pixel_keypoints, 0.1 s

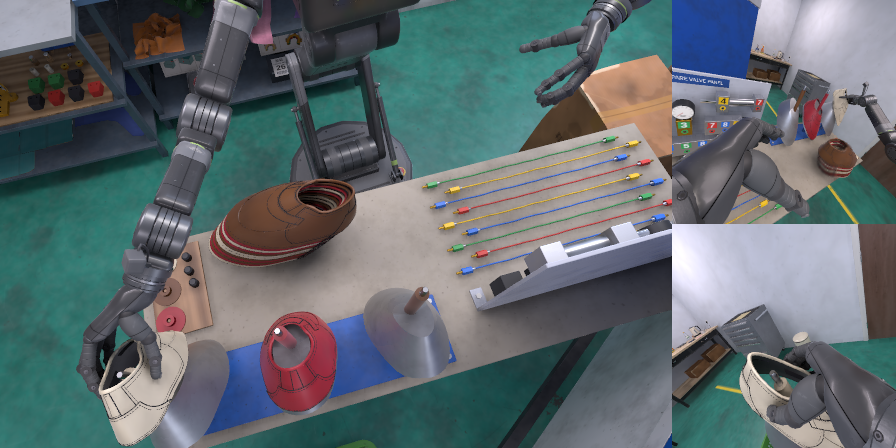R -304 228 602, 27 96 10, -95 28 -14, 61, tips 15 11 125, 22 86 126, 5 89 126, -12 92 122, -28 88 109. L 377 -292 776, -83 30 47, -7 -89 44, 96, tips 16 12 123, 21 -102 125, 3 -106 126, -13 -107 122, -27 -102 104. Base. Camera 993, -2 -38 -92

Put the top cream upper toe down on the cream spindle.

R285632549330729552287747560t502521497i500485499m500496500r500498500l500499500 L768222500688238500705304500t500499500i500497499m500500500r500501500l499497498 B500500500
